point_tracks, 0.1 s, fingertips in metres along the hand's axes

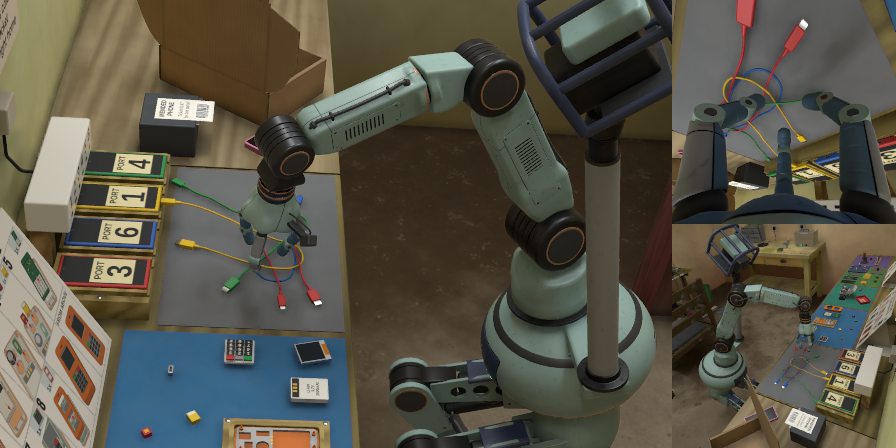R -123 45 1823, -18 65 74, -96 5 -28, 49, tips 0 -33 146, 28 16 147, -28 16 147. Base. Camera 1227, 9 -79 -61
0: (271.9, 202.6, 1.734)
1: (282.0, 248.3, 1.833)
2: (242.3, 250.6, 1.814)
3 thumb: (0.000, -0.033, 0.146)
4 index: (0.028, 0.016, 0.147)
5 middle: (-0.028, 0.016, 0.147)
base: (0.000, 0.000, 0.000)

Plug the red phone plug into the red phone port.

0: (280.6, 218.7, 1.722)
1: (293.1, 258.8, 1.825)
2: (255.9, 270.1, 1.800)
5 middle: (-0.028, 0.017, 0.147)
